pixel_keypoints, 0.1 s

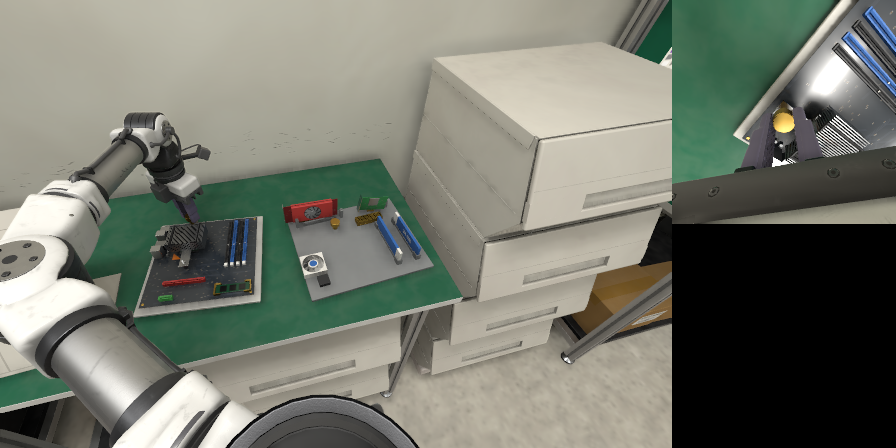R -352 -23 755, 0 68 73, 87 35 -34, 21. Base. Camera 597, 0 -69 -73

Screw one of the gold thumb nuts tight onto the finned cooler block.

R334425498352481497354488500 B500500500
